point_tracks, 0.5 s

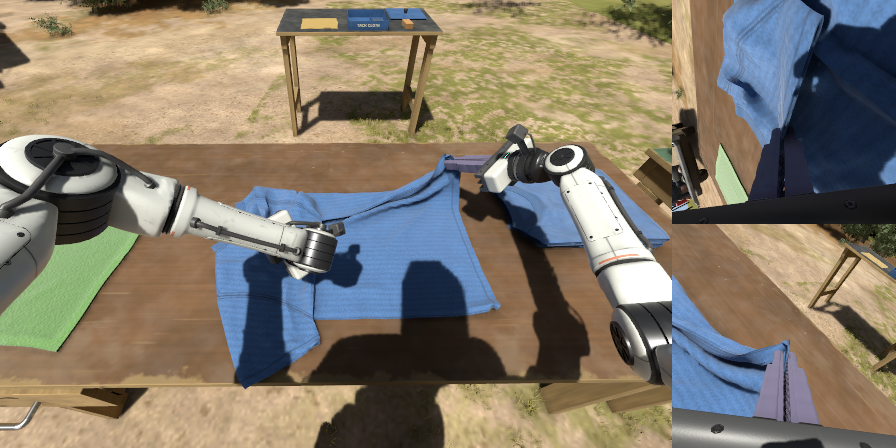R 297 -156 728, -45 -21 87, 71 -67 21, 3. L -162 38 671, -50 -1 87, 42 87 26, 3. Base. Head 0 49. Camera 1365, 0 -66 -75
0: (494.6, 163.7, 0.625)
1: (447.8, 165.1, 0.726)
2: (453.4, 159.6, 0.731)
10: (284.1, 242.9, 0.567)
11: (269.0, 243.2, 0.674)
12: (264.3, 235.0, 0.668)
base: (0.000, 0.000, 0.000)
head: (0.000, 0.850)

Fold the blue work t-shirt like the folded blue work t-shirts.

0: (481.2, 157.8, 0.648)
1: (441.6, 155.6, 0.752)
2: (447.7, 153.2, 0.757)
10: (284.1, 242.8, 0.567)
11: (268.7, 242.7, 0.674)
12: (264.6, 235.5, 0.669)
